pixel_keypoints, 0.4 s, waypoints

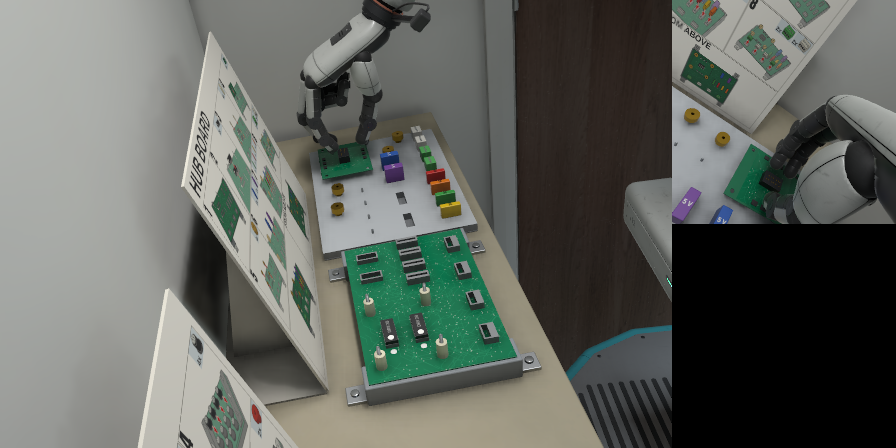R 17 -144 1101, 13 82 56, -99 16 0, 29, tips 22 41 176, 34 91 178, 9 91 178, -14 57 94, -30 55 85. Camera 561, -17 -81 -57

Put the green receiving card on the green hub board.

R496284509518381509493388509t500500500i500500500m500500499r500500500l500500500
